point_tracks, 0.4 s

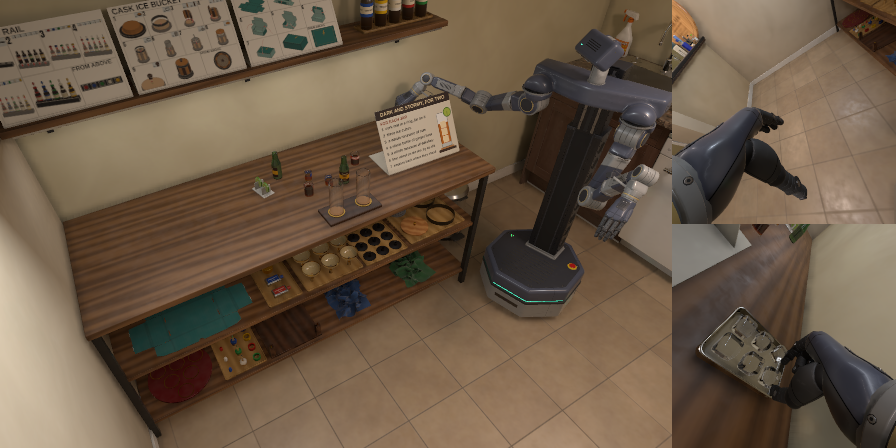R 354 -595 2550, -11 57 81, -92 24 -30, 22, tips 15 21 125, 15 73 126, 6 43 75, -10 40 66, -22 39 59. L 1053 17 1828, 0 73 69, 73 -47 49, 96, tips 15 12 123, 21 -106 124, 4 -106 125, -13 -107 122, -28 -104 102. Base. Camera 1328, -3 -74 -67
0: (405.0, 96.6, 2.453)
1: (403.3, 113.4, 2.557)
2: (396.5, 114.7, 2.544)
3: (0.015, 0.021, 0.125)
4: (0.015, 0.073, 0.126)
5: (0.006, 0.043, 0.075)
6: (-0.010, 0.040, 0.066)
7: (-0.022, 0.039, 0.059)
10: (616.8, 204.1, 1.745)
11: (610.6, 220.4, 1.856)
12: (597.3, 234.3, 1.799)
13: (0.015, 0.012, 0.123)
14: (0.021, -0.106, 0.124)
15: (0.004, -0.106, 0.125)
16: (-0.013, -0.107, 0.122)
17: (-0.028, -0.104, 0.102)
base: (0.000, 0.000, 0.000)

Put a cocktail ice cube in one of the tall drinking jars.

0: (403.9, 99.8, 2.469)
1: (402.3, 116.4, 2.573)
2: (395.5, 117.7, 2.560)
6: (-0.010, 0.041, 0.066)
10: (616.8, 204.1, 1.745)
11: (610.5, 220.4, 1.857)
12: (597.2, 234.3, 1.799)
